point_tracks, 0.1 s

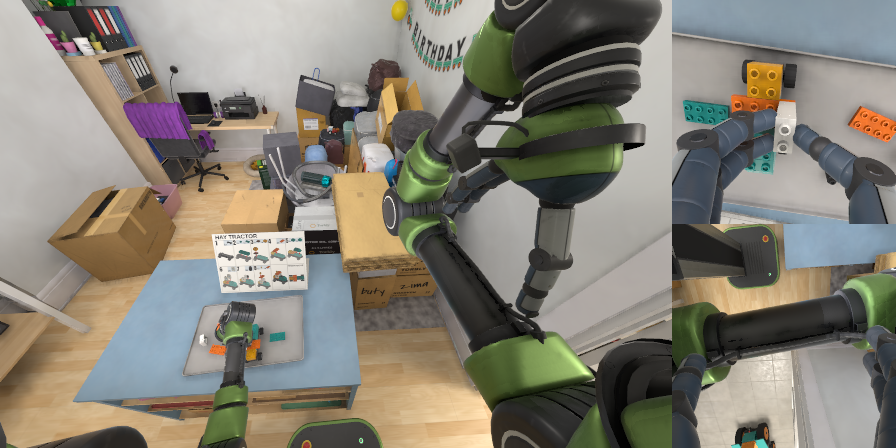R 180 23 267, 0 72 70, -8 -69 72, 126, tips 0 -75 146, 12 74 147, -12 74 147. L -354 448 849, 5 70 71, -98 15 -8, 11, tips 0 15 144, 12 -13 146, -12 -13 146. Base. Camera 1794, 0 -72 -70
0: (554.8, 145.1, 0.184)
1: (528.9, 299.6, 0.215)
2: (457.3, 203.2, 0.319)
3: (0.000, -0.075, 0.146)
4: (0.012, 0.074, 0.147)
5: (-0.012, 0.074, 0.147)
10: (228.9, 330.1, 0.763)
11: (237.0, 342.4, 0.847)
12: (245.4, 340.7, 0.850)
13: (0.000, 0.015, 0.144)
14: (0.012, -0.013, 0.146)
15: (-0.012, -0.013, 0.146)
base: (0.000, 0.000, 0.000)

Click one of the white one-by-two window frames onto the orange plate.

0: (553.9, 144.6, 0.184)
1: (528.1, 299.1, 0.215)
2: (456.9, 202.9, 0.319)
10: (228.6, 330.3, 0.762)
11: (236.3, 342.7, 0.846)
12: (245.7, 340.9, 0.849)
13: (0.000, 0.018, 0.144)
14: (0.012, -0.016, 0.146)
15: (-0.012, -0.016, 0.146)
